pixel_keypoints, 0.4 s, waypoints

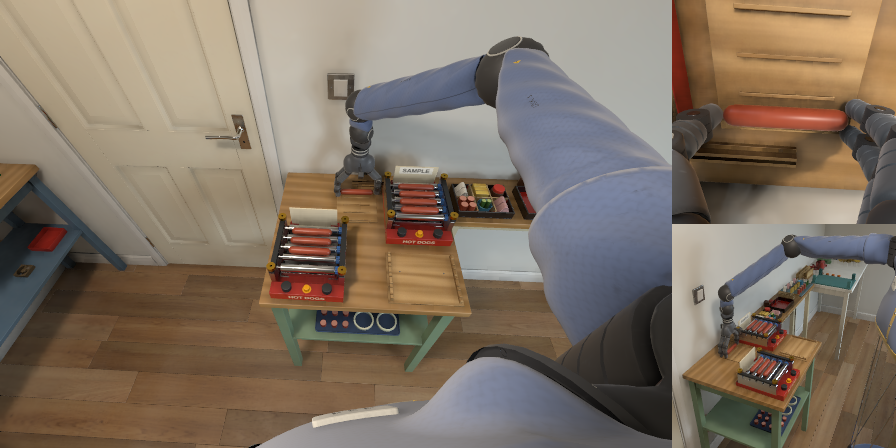R 82 -132 1185, 0 63 78, -100 -3 3, 127, tips 0 -76 177, 15 73 179, -15 74 179. Base. Head -19 51. Camera 868, 0 -63 -78

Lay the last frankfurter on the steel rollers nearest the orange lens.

R522412500537449501502447500t500507500i500496500m500495500 B500500500
